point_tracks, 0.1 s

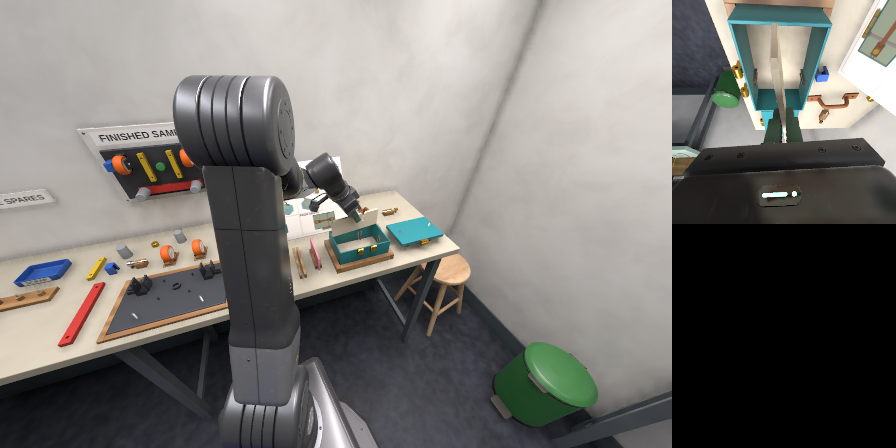R 68 -22 764, 45 55 70, -44 -55 71, 5. Base. Camera 613, 0 -79 -61
0: (339.9, 194.0, 0.679)
1: (356.9, 218.6, 0.755)
2: (353.2, 214.7, 0.773)
base: (0.000, 0.000, 0.000)

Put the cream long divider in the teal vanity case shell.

0: (344.0, 194.7, 0.693)
1: (360.6, 219.5, 0.766)
2: (358.0, 216.2, 0.781)
